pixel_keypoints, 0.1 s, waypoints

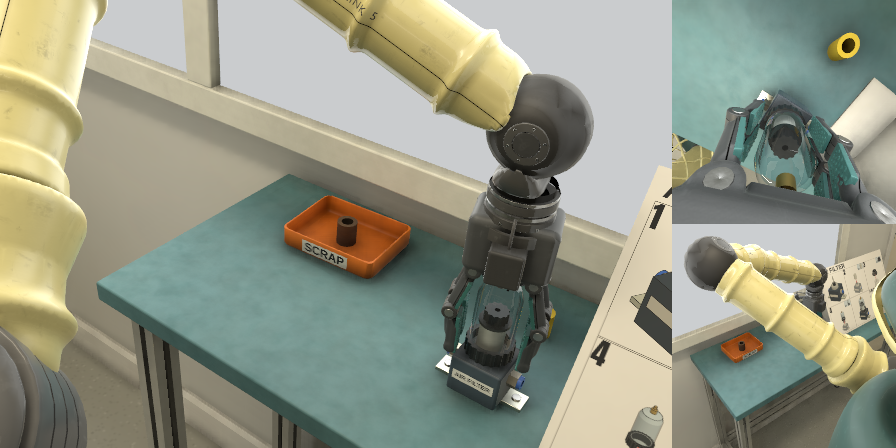R 157 112 726, -5 84 54, 93 23 -27, 60. Camera 1353, 5 -84 -54

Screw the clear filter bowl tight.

R675517500618673469688652531
